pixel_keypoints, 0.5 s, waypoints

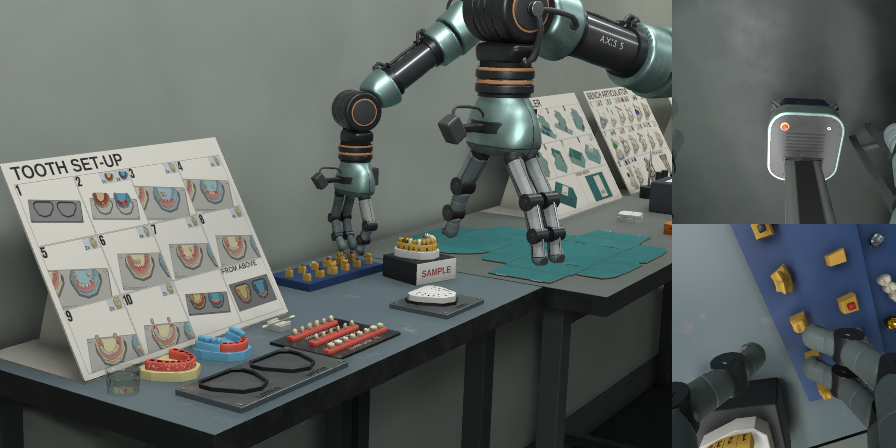R 31 35 1973, -2 98 19, -54 -17 83, 23, tips 0 -21 145, 12 20 147, -12 20 147. L 169 13 1173, -2 98 19, -56 -17 81, 126, tips 0 75 145, 12 -74 147, -12 -74 147. Base. Camera 1293, 2 -98 -19

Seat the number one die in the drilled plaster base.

R515431505518536503507527507t500500499i500501500m500500500 L664346499614499499709536499 B500500501
